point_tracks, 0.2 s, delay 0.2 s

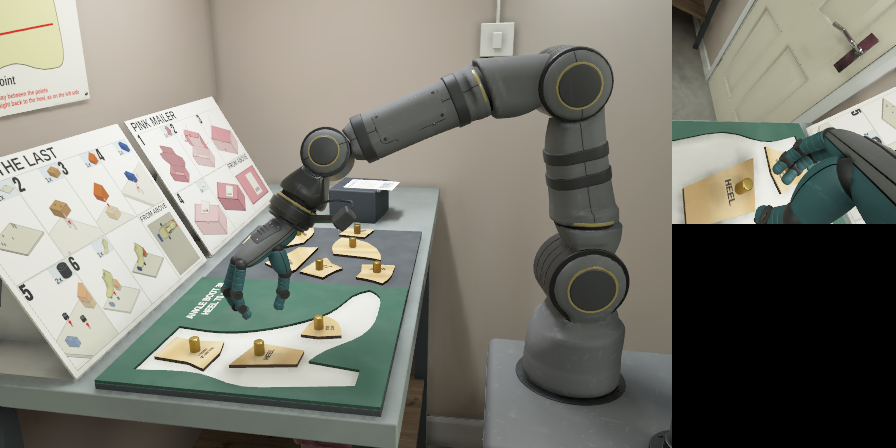R -98 107 811, 3 95 31, -93 14 -34, 32, tips 13 17 104, 20 61 105, 5 61 105. Base. Camera 1244, -3 -95 -31
0: (253.9, 217.6, 0.773)
1: (279.4, 300.7, 0.819)
2: (241.4, 308.0, 0.802)
3: (0.013, 0.017, 0.104)
4: (0.020, 0.061, 0.105)
5: (0.005, 0.061, 0.105)
base: (0.000, 0.000, 0.000)

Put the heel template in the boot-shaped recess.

0: (248.2, 238.8, 0.770)
1: (273.9, 321.0, 0.817)
2: (235.7, 329.2, 0.798)
4: (0.020, 0.062, 0.105)
